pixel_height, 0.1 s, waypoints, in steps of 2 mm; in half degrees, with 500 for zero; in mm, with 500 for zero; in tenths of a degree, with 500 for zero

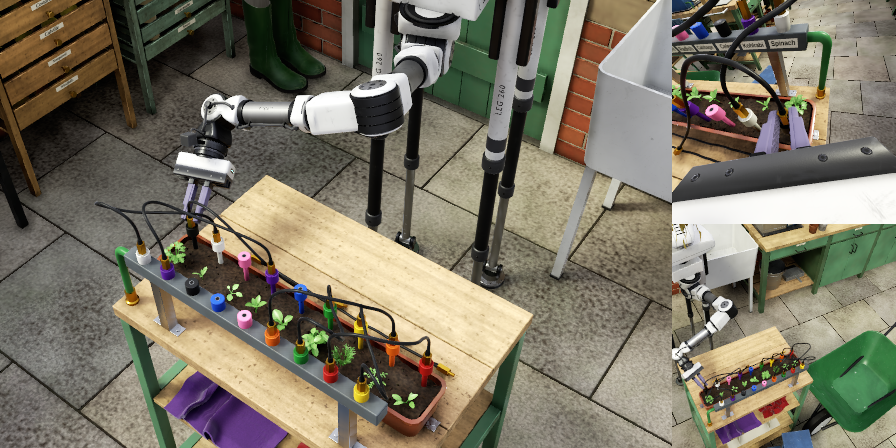R -301 1214 1201, -24 51 -82, -96 -1 27, 14. Base. Camera 2199, -1 72 70, 100 1 0

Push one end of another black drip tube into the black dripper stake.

R191215492500500500511 B501501500
